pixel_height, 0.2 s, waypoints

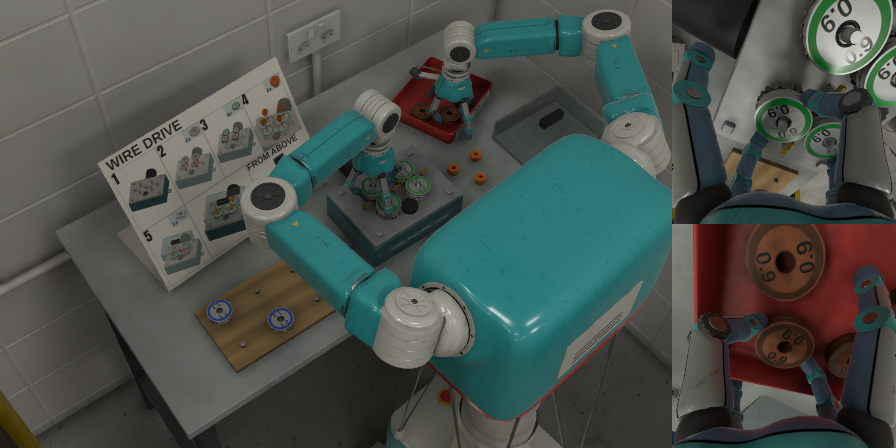R 242 1431 1371, -1 100 0, 86 1 50, 43, tips 0 -28 122, 75 0 122, 0 28 122, -75 0 122. L 59 1353 1098, -1 100 1, 93 0 37, 43, tips 0 28 122, 75 0 122, 0 -28 122, -77 0 121. Base. Camera 1453, -1 80 60, 100 1 0

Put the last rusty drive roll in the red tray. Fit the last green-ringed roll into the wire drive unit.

R448115017500500500485t500528484i500500500m500460474r499500500 L372186097500500500485t500468481i500500500m500546464r502500501
